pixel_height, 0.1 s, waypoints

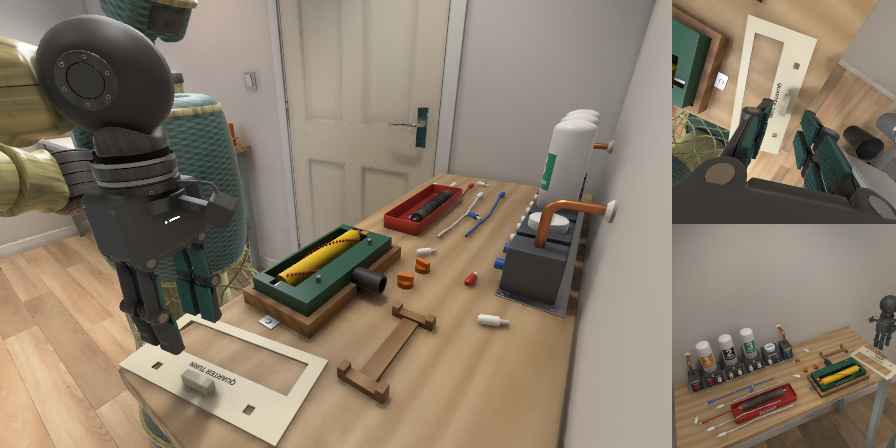R -174 226 275, 0 100 0, -43 0 -90, 39. Camera 335, -1 41 91, 100 3 0

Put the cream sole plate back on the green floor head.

R180320103499500500491
